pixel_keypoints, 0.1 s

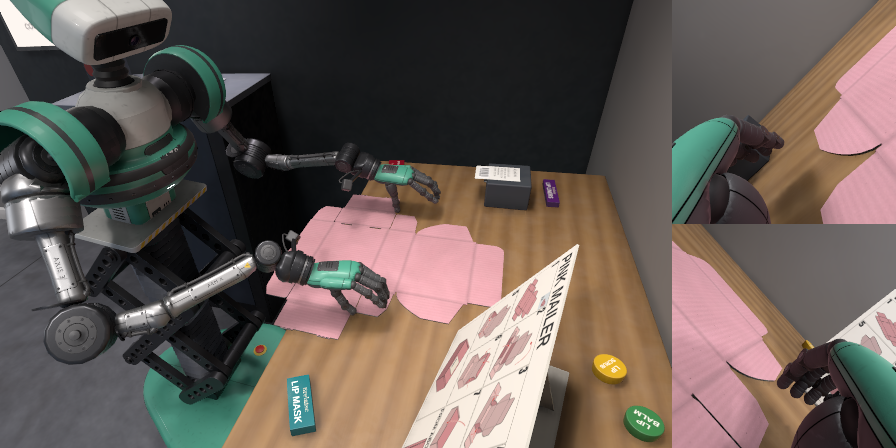R 62 159 848, 54 77 34, 84 -44 -32, 57, tips 15 11 125, 21 83 126, 4 83 125, -12 83 122, -28 86 110. L 214 -54 1120, 56 71 43, -76 24 60, 96, tips 13 12 122, 21 -104 125, 4 -106 125, -13 -107 122, -28 -104 102. Base. Camera 649, -9 -82 -57

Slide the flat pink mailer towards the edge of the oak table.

R497538484511616487548592483t501490500i500500500m500500500 L556409490560469490598451489t504505498i500499499m500500500l500500500
